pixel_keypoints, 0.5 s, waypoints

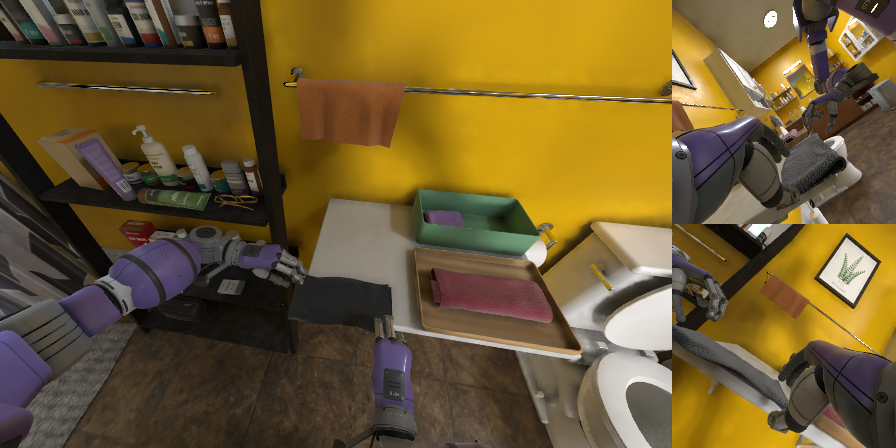R 94 242 479, 11 1 99, 11 -99 -1, 44, tips 15 17 124, 23 76 125, 6 76 125, -10 40 66. L -108 140 557, 64 62 46, -75 37 54, 44, tips 15 -17 125, 24 -76 125, 6 -76 125, -10 -40 66. Base. Head 9 45. Camera 534, 0 -71 -70

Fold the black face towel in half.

R550723501541688501545647501t500500500i500500500m500500500r500500500 L415548513449590501461583511t500494500i500506500m500506500r500500500 B500500500 E501500
